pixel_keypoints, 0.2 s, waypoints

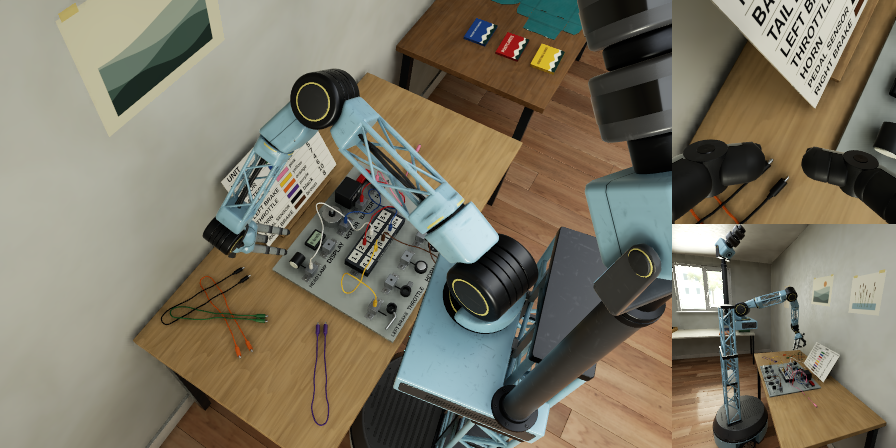R -277 34 1694, 2 3 100, 99 16 -3, 24, tips 0 -25 158, 30 123 159, 0 22 160, -30 125 157. Base. Camera 1657, 0 -53 -85

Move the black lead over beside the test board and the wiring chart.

R384539508393533508403537505t500500500i500503498m500500500r500501500 B500500500
